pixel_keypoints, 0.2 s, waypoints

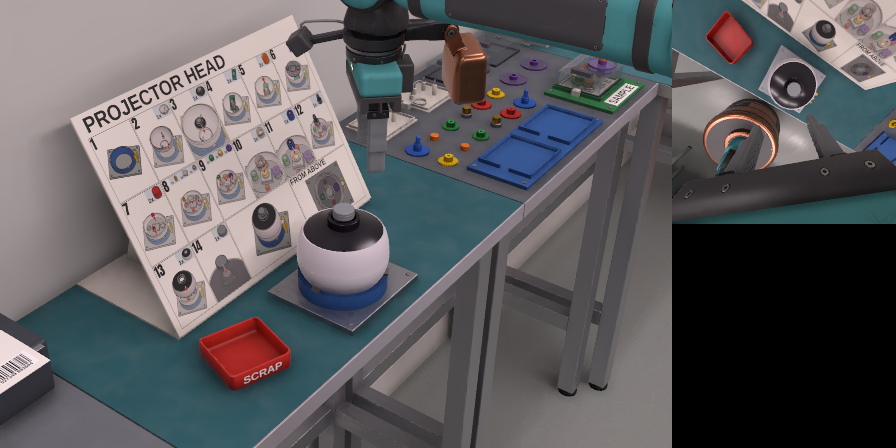R 42 -92 1189, -1 84 55, -14 -54 83, 60. Camera 803, 1 -84 -55

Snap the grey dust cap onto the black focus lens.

R537249500
